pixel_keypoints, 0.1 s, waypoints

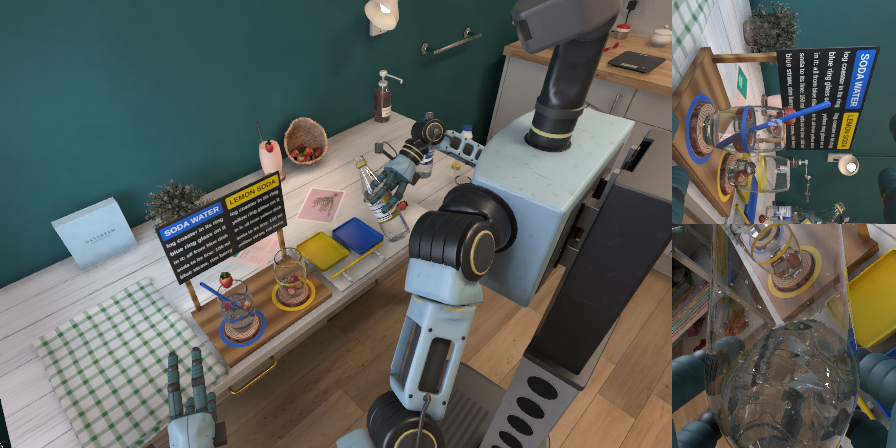R 102 -53 1021, -59 81 1, -19 -16 97, 39, tips 18 -28 130, 19 27 130, -19 31 131, -19 -32 131. L -248 274 704, -28 -57 78, -1 -81 -59, 112, tips 19 66 131, 19 -66 131, -19 -66 131, -19 66 131. Base. Camera 823, -4 -76 -65

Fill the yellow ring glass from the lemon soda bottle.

R561440446535503449529498438t500508498i500485496m500480495r500521495 L358834500349697500365762500 B500500500
